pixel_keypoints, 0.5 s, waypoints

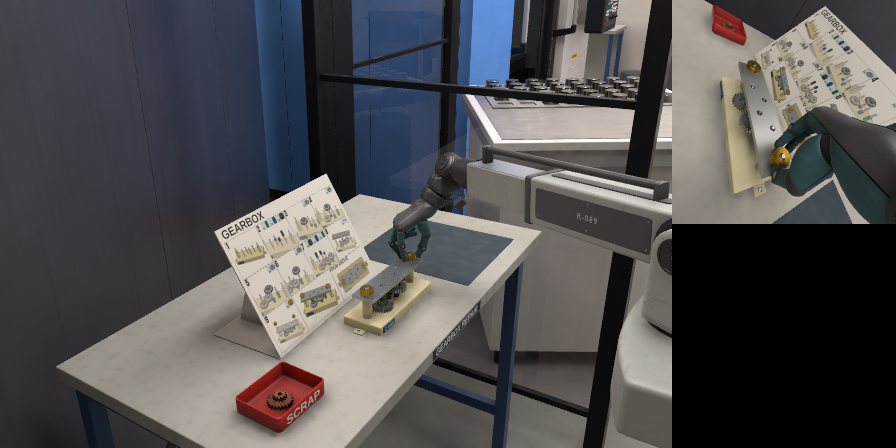R 182 74 1544, 4 92 38, -98 11 -16, 24, tips 13 27 122, 25 65 123, 6 68 122, -8 30 73, -16 31 63. Base. Camera 778, -3 -92 -39

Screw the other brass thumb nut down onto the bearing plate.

R573475500576545491568540509t506519495i498489497m500490497r500498493l500500494 B500500500
